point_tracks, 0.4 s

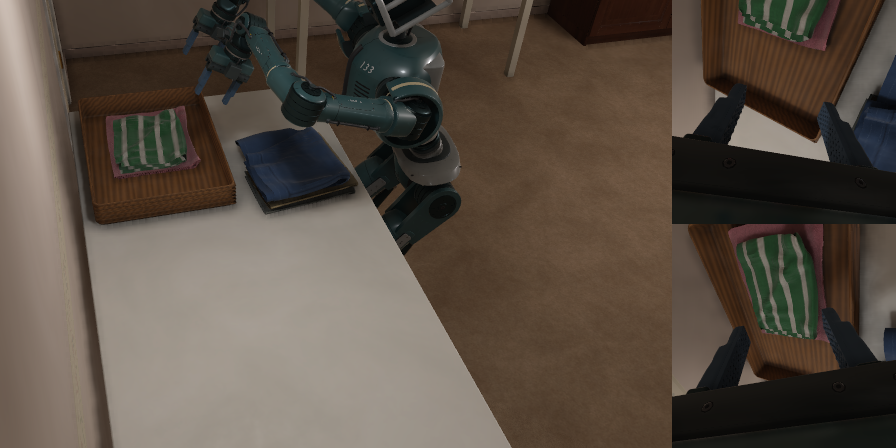R -380 -470 2087, -54 72 43, 78 24 58, 70. L -320 -336 1946, -53 72 44, 79 23 57, 70. Base. Camera 2097, 7 -74 -66
0: (218.9, 17.9, 2.035)
1: (183.8, 47.9, 2.061)
2: (212.5, 60.0, 2.113)
10: (233.4, 55.3, 1.893)
11: (226.6, 98.9, 1.972)
12: (196.1, 87.6, 1.920)
base: (0.000, 0.000, 0.000)

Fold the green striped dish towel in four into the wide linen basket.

done
